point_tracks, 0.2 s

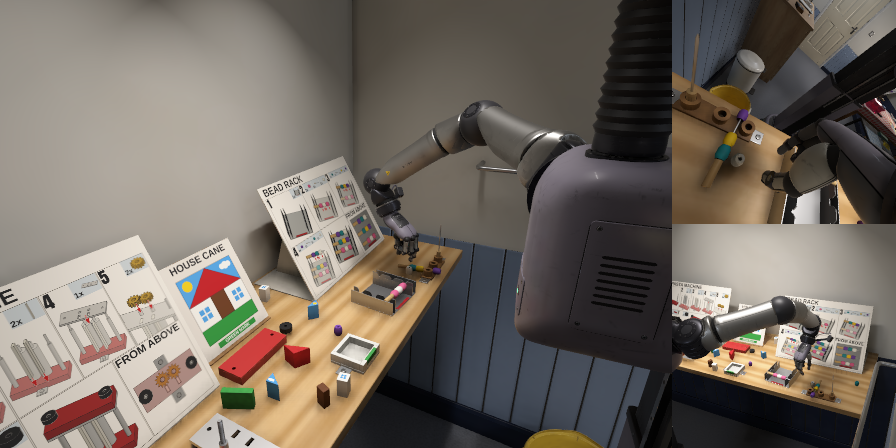R 179 78 1025, 3 87 49, 63 37 -68, 16, tips 12 20 105, 12 60 106, 5 36 63, -8 34 56. Base. Camera 522, -2 -93 -36
0: (406.8, 212.4, 0.966)
1: (398.9, 250.3, 1.037)
2: (409.2, 256.1, 1.013)
3: (0.012, 0.020, 0.105)
4: (0.012, 0.060, 0.106)
5: (0.005, 0.036, 0.063)
6: (-0.008, 0.034, 0.056)
base: (0.000, 0.000, 0.000)

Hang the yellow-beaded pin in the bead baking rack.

0: (405.0, 212.4, 0.977)
1: (399.7, 250.0, 1.049)
2: (407.9, 256.4, 1.020)
3: (0.013, 0.019, 0.105)
4: (0.013, 0.060, 0.106)
6: (-0.008, 0.034, 0.055)
